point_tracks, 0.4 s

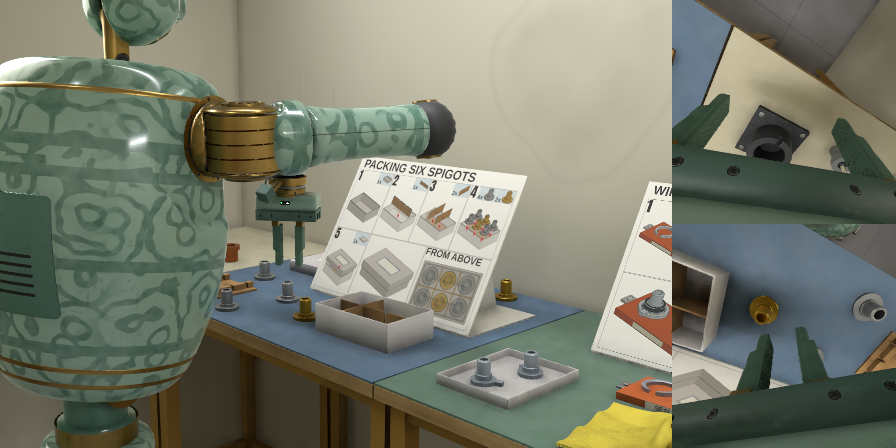R -85 63 1569, 1 98 19, -98 -3 19, 26. L -445 21 1863, 1 98 19, -86 -8 50, 110. Base. Camera 471, 0 -98 -19
0: (287.1, 192.4, 1.546)
1: (300.4, 257.9, 1.564)
2: (276.1, 257.0, 1.573)
10: (126.5, 177.8, 1.841)
11: (107.6, 230.1, 1.896)
12: (152.2, 235.5, 1.831)
base: (0.000, 0.000, 0.000)

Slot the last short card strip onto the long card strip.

0: (257.9, 187.1, 1.594)
1: (271.2, 249.8, 1.621)
2: (246.8, 250.5, 1.615)
10: (126.3, 177.8, 1.841)
11: (107.5, 230.1, 1.896)
12: (152.1, 235.5, 1.831)
